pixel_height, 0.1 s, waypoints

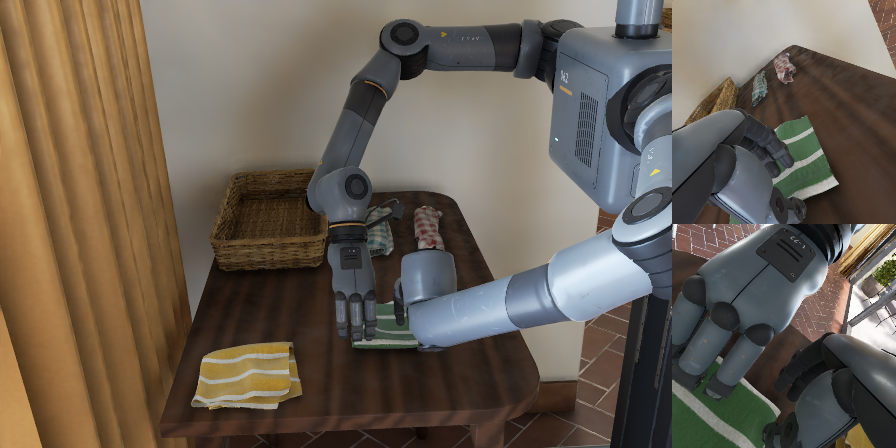R 19 599 964, 0 99 10, 4 10 -99, 33, tips 17 22 124, 26 72 125, 6 72 125, -15 72 121. L 116 612 958, -3 98 19, 4 19 -98, 33, tips 17 -22 124, 26 -71 125, 6 -72 125, -15 -72 121. Base. Camera 648, -2 40 92, 100 4 0

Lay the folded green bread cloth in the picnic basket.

R362329033500500500501t500500500i500500500m500500500r500500500 L420327036493500500501t500500500i500500500m500500500r500501500 B500500500
